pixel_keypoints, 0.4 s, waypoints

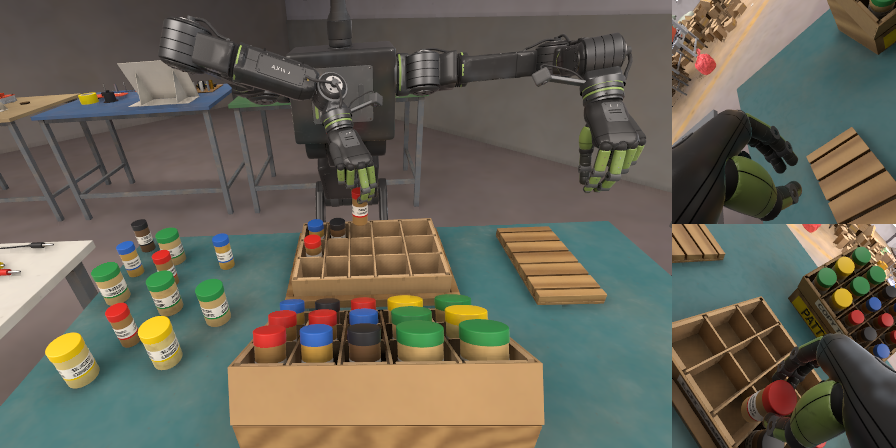R 51 -67 808, 6 85 52, 38 46 -80, 29, tips 15 24 124, 24 68 126, 6 68 125, -10 43 56, -22 42 51. L 459 -77 674, 6 85 52, 5 -52 85, 15, tips 15 -32 124, 24 -62 126, 7 -62 125, -10 -41 66, -21 -39 59. Base. Camera 1317, -7 -85 -51

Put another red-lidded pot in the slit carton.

R521380508519454500526463515t501513497i499492498m500495498r500500500l500500500 L772336500747430497755441504t500500500i500499500m501500499r500500499l501500500 B500500500
